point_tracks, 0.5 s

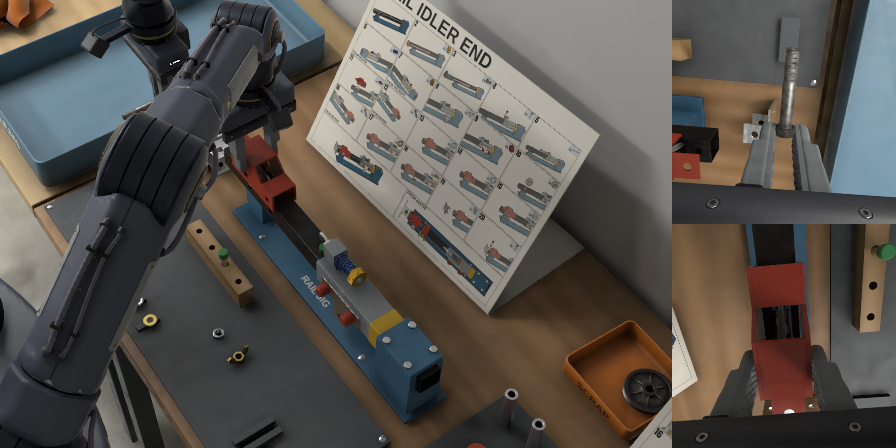R -112 -97 1465, 0 63 78, -82 44 -36, 39. L -245 -182 1500, 0 63 78, -57 -64 52, 13. Base. Camera 1206, 0 -63 -78
0: (249.5, 90.9, 1.371)
1: (272.8, 144.8, 1.475)
2: (236.8, 162.6, 1.454)
10: (152.1, 30.1, 1.407)
11: (157.9, 88.5, 1.509)
12: (169.2, 101.9, 1.492)
base: (0.000, 0.000, 0.000)

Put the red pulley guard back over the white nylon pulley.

0: (249.8, 95.3, 1.377)
1: (261.3, 154.5, 1.474)
2: (249.1, 160.5, 1.467)
10: (152.0, 30.0, 1.407)
11: (160.0, 91.1, 1.505)
12: (166.8, 99.1, 1.495)
base: (0.000, 0.000, -0.001)
